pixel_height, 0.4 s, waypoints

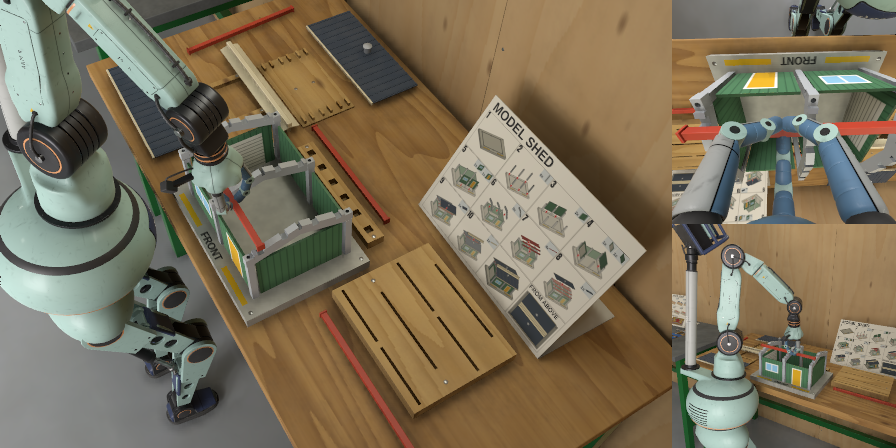R -196 1039 811, 7 99 9, 1 -9 100, 5, tips 0 -9 145, 6 1 145, -15 8 146. Base. Camera 1218, 0 81 59, 100 0 0

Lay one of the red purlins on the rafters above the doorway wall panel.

R223200177500500500508t500511494i472497481m532484475 B500500500
